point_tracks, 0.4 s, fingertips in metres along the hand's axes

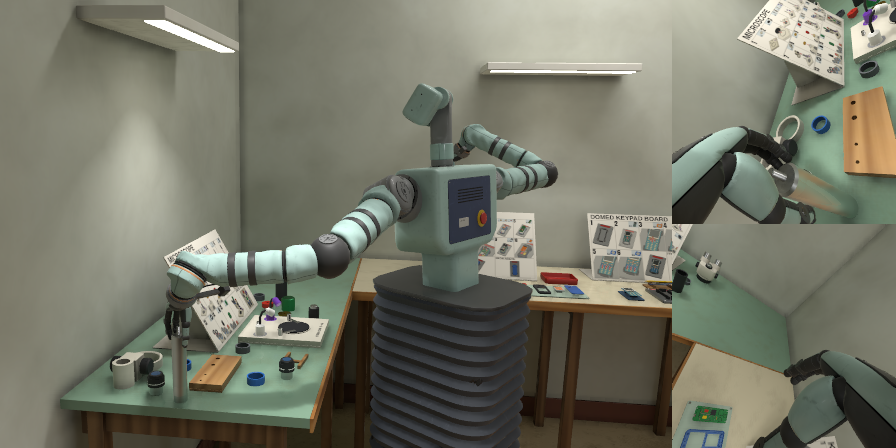R 411 -160 2135, -2 98 18, -78 -13 61, 81, tips 13 -10 103, 18 89 104, 3 90 105. L -352 256 1272, -2 98 17, 63 15 -77, 48, tips 12 -9 105, 20 -70 106, 6 -70 105. Base. Camera 631, 2 -98 -17
0: (445.8, 148.4, 2.113)
1: (456.2, 181.6, 2.104)
2: (432.2, 179.4, 2.166)
3 thumb: (0.013, -0.010, 0.103)
4 index: (0.018, 0.089, 0.104)
5 middle: (0.003, 0.090, 0.105)
10: (176.4, 285.4, 1.252)
11: (184.5, 341.6, 1.246)
12: (172.0, 332.5, 1.298)
13 thumb: (0.012, -0.009, 0.105)
14 index: (0.020, -0.070, 0.106)
15 middle: (0.006, -0.070, 0.105)
base: (0.000, 0.000, 0.000)

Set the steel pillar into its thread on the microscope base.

0: (445.9, 148.4, 2.114)
1: (456.3, 181.6, 2.104)
2: (432.3, 179.4, 2.166)
10: (176.5, 285.3, 1.252)
11: (183.6, 340.9, 1.250)
12: (172.9, 333.1, 1.295)
13 thumb: (0.012, -0.013, 0.105)
14 index: (0.020, -0.064, 0.106)
15 middle: (0.006, -0.063, 0.105)
